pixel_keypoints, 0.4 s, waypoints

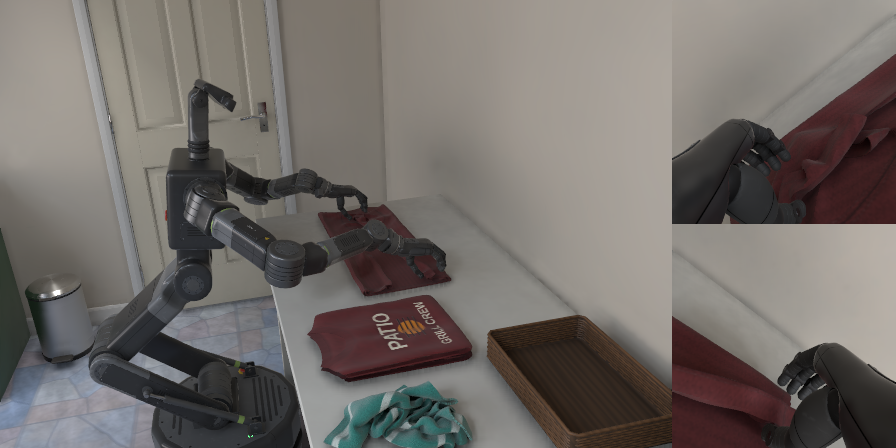R 275 132 1835, 44 80 41, 88 -48 -1, 44, tips 15 16 124, 21 76 125, 4 74 125, -12 74 122, -28 78 110. L 76 -40 2265, 44 80 41, -88 48 1, 44, tips 15 -16 124, 21 -77 125, 4 -74 125, -12 -73 122, -28 -78 110. Base. Camera 1667, -7 -92 -38

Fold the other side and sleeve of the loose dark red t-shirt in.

R575515499580573499601556499t500500500i500501500m500504500r500503500l501502500 L504439499509488499528474499t500500500i500501500m500497500r500496499l501499500
